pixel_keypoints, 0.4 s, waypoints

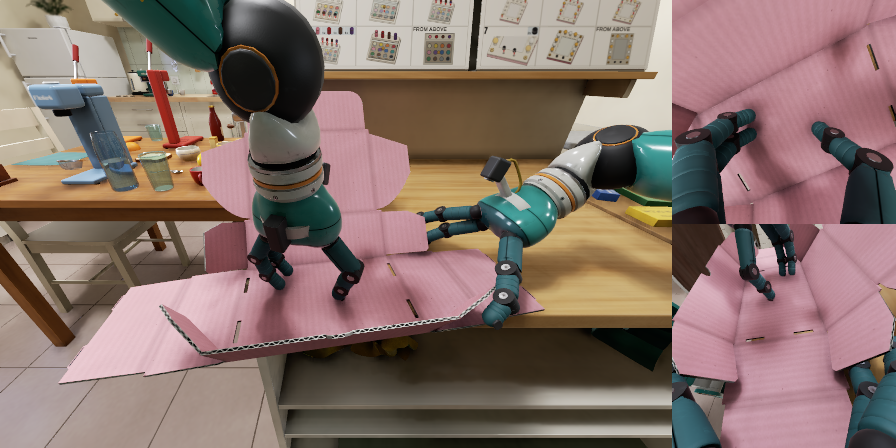R 129 53 334, -81 55 18, -9 -43 90, 126, tips 0 -102 126, 12 100 130, -12 73 146. L -34 73 320, 4 74 67, 94 20 -28, 61, tips 0 40 145, 12 -39 146, -12 -39 146. Base. Head 0 30. Camera 1063, 0 -87 -50

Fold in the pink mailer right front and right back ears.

R681479498t500505504i500496503m500494502 L460491524506610517442581521t500509501i500500500m500497501 B500500500
